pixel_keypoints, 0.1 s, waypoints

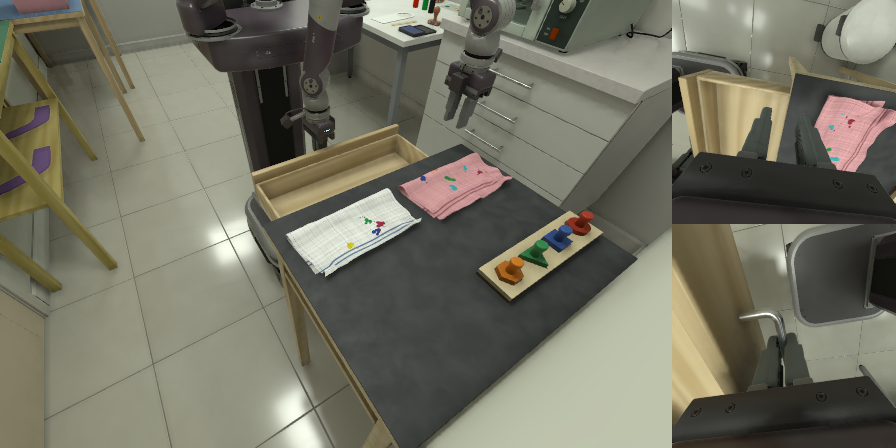R -47 -205 934, 2 68 73, -53 -61 58, 10. L 299 -263 775, -3 66 75, 53 65 -55, 32. Base. Camera 1256, 2 -67 -74

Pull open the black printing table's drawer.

R474334527477391529474385522 L635267500626349499611335499 B500500500
